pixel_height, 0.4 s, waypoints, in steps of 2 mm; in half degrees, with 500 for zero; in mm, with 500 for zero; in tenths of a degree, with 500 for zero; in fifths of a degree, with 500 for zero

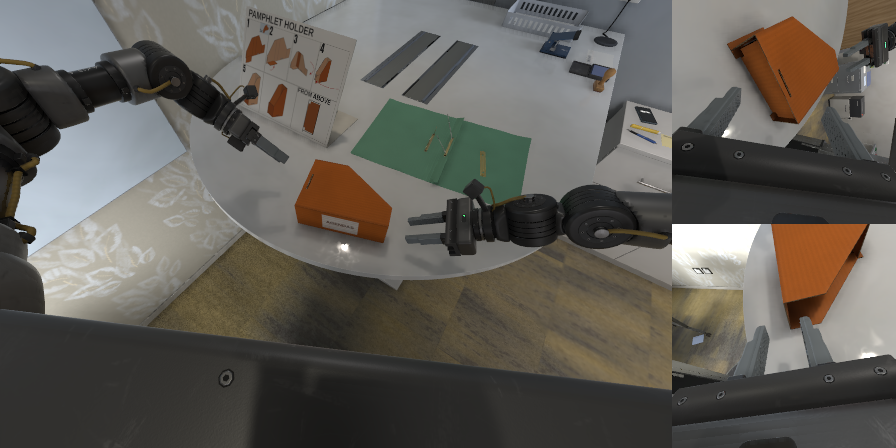R 171 480 293, -82 53 23, 27 0 96, 38. L -137 434 475, 76 62 -22, 31 -63 -71, 95. Base. Head 6 57. Camera 1620, 0 84 54, 100 0 0

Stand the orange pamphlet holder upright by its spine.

R391231556500500500493 L279156593 E501500
